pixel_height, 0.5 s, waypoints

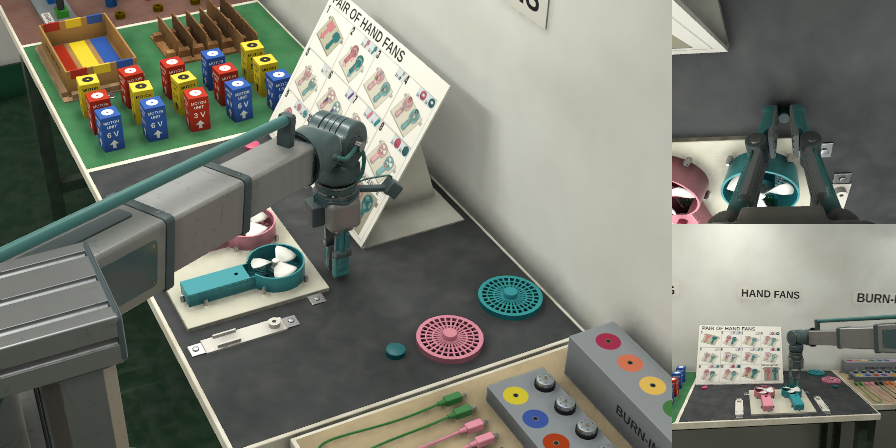R -8 1063 1400, 0 100 0, 41 0 -91, 12. Camera 1084, -1 58 82, 100 1 0

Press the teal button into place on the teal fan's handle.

R314244064500500500488
